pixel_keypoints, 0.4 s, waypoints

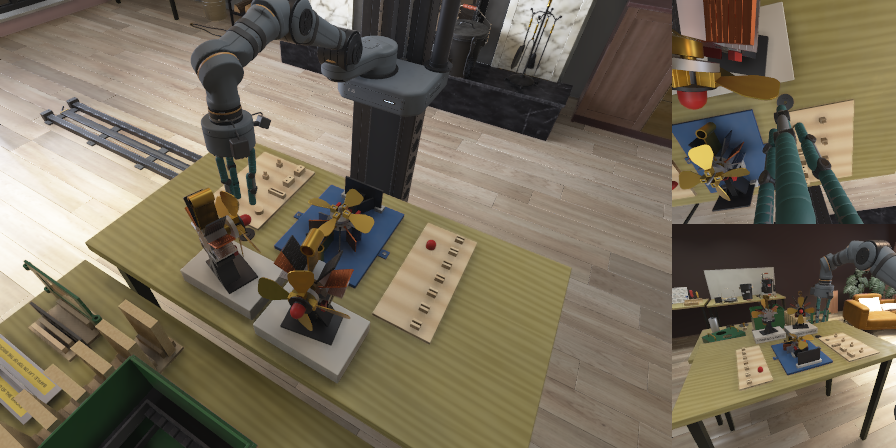R -217 -58 909, -1 76 65, -100 0 -2, 35. Base. Camera 745, 1 -69 -73

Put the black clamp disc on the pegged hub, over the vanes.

R401452576420508574398507575
